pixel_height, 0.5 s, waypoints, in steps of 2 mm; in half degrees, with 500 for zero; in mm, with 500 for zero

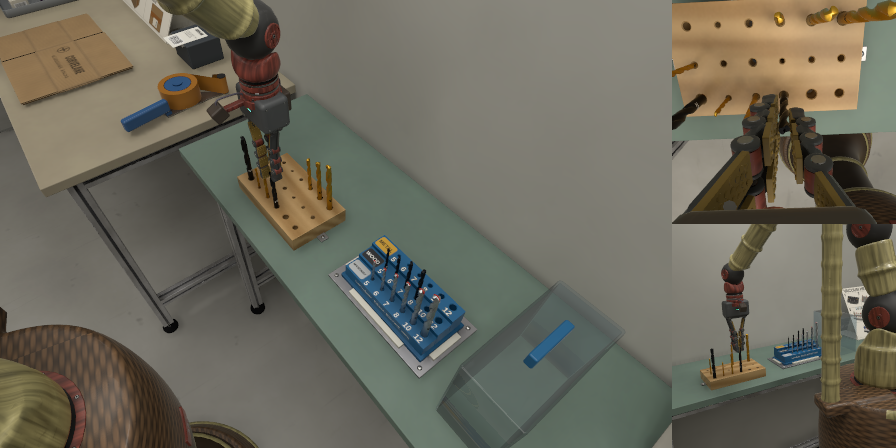R -127 576 613, 0 100 -1, 60 0 -80, 8. Camera 1576, -1 77 64, 100 1 0

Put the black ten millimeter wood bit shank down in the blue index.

R272145532500500500492
